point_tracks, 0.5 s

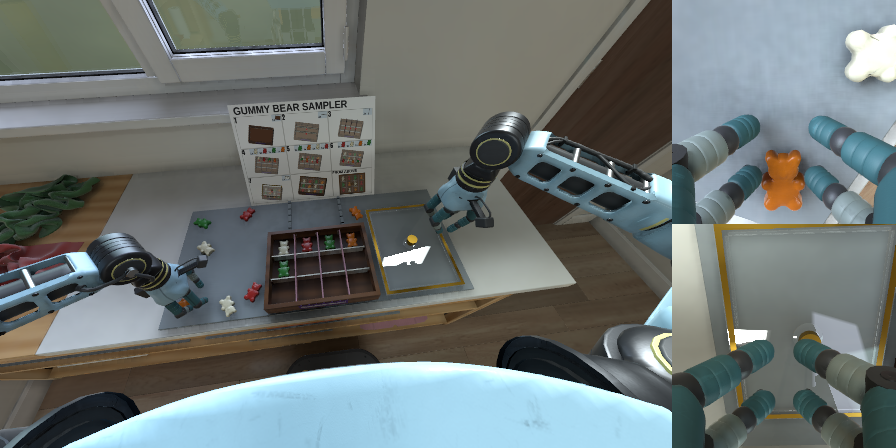R 253 -5 530, 0 56 83, -99 9 -6, 11, tips 19 -13 131, 19 14 131, -19 14 131, -19 -14 131. L -354 179 559, 3 55 83, 52 70 -48, 29, tips 18 22 131, 19 -22 131, -19 -22 131, -19 22 131. Base. Camera 594, 0 -56 -83
0: (466.6, 185.6, 0.430)
1: (448.1, 220.4, 0.531)
2: (435.5, 221.6, 0.529)
3: (0.019, -0.013, 0.131)
4: (0.019, 0.014, 0.131)
5: (-0.019, 0.014, 0.131)
6: (-0.019, -0.014, 0.131)
10: (160.3, 278.2, 0.459)
11: (195.0, 303.4, 0.547)
12: (190.8, 286.7, 0.570)
13: (0.018, 0.022, 0.131)
14: (0.019, -0.022, 0.131)
15: (-0.019, -0.022, 0.131)
16: (-0.019, 0.022, 0.131)
base: (0.000, 0.000, 0.000)

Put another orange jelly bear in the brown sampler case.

0: (466.8, 185.7, 0.430)
1: (448.3, 220.5, 0.530)
2: (435.7, 221.7, 0.528)
4: (0.019, 0.013, 0.131)
5: (-0.019, 0.013, 0.131)
6: (-0.019, -0.013, 0.131)
10: (163.7, 280.1, 0.467)
11: (196.8, 301.9, 0.559)
12: (193.7, 290.4, 0.576)
13: (0.018, 0.015, 0.131)
14: (0.019, -0.014, 0.131)
15: (-0.019, -0.014, 0.131)
16: (-0.019, 0.013, 0.131)
